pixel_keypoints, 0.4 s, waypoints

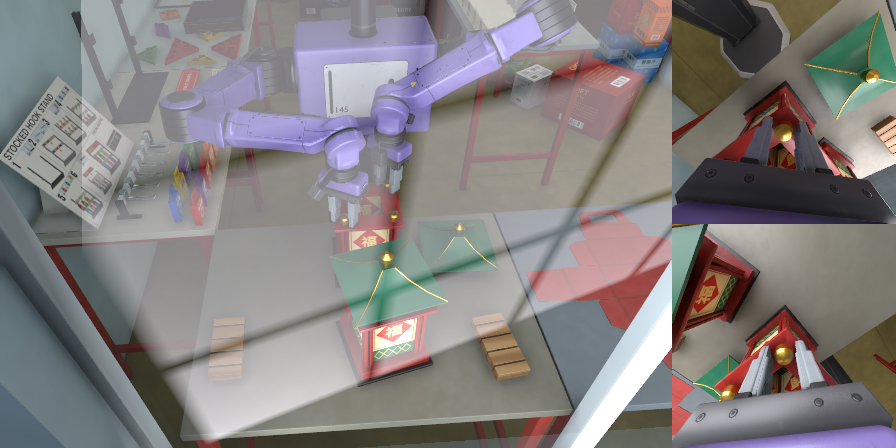R 19 -16 1112, 4 72 69, -89 -29 35, 33. L 123 -98 1193, 4 72 69, 71 47 -53, 33. Base. Camera 971, -4 -72 -69

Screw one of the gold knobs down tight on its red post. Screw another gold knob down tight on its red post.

R506425501517481519498496482 L552375500561433516540441484 B500500500
